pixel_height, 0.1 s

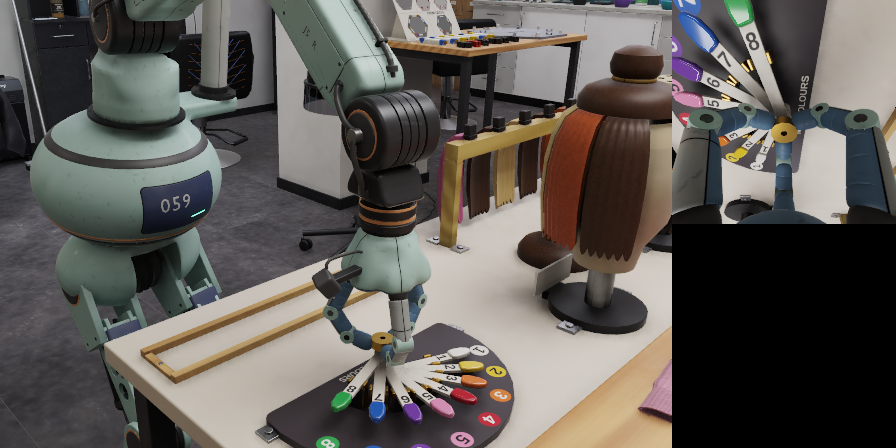R 55 406 651, 0 100 1, -27 0 96, 21, tips 0 -19 132, 16 9 132, -16 9 132. Base. Camera 448, 0 36 93, 100 -1 0

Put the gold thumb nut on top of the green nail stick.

R382349042500542500485t500502499i494497497m506498497 B500500500
